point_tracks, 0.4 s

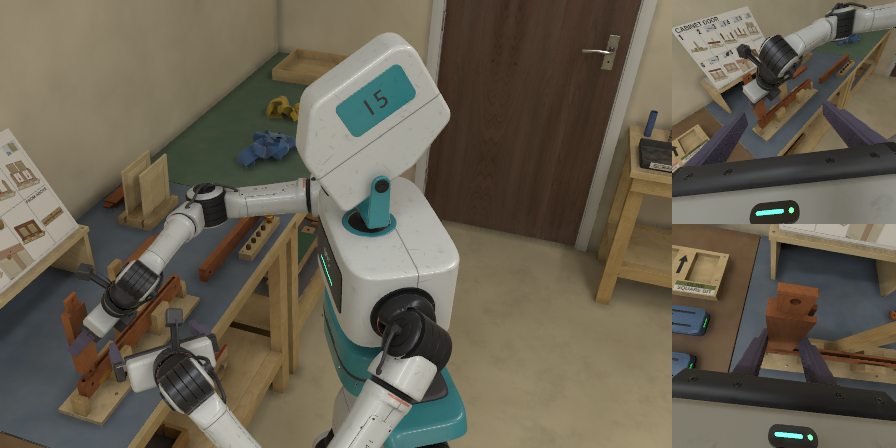R -521 240 1408, -60 52 60, 33 -53 79, 50. L -316 201 1189, -41 -10 90, 89 -23 38, 128. Base. Camera 1194, 2 -83 -56
0: (106.3, 313.1, 1.335)
1: (72.5, 350.2, 1.380)
2: (93.3, 328.0, 1.435)
10: (167.1, 357.3, 1.081)
11: (195.2, 326.0, 1.218)
12: (110.7, 351.1, 1.161)
base: (0.000, 0.000, 0.000)

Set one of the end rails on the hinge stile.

0: (104.2, 316.2, 1.330)
1: (71.8, 351.7, 1.379)
2: (89.7, 332.5, 1.426)
10: (167.1, 357.4, 1.081)
11: (195.2, 326.1, 1.218)
12: (110.7, 351.2, 1.161)
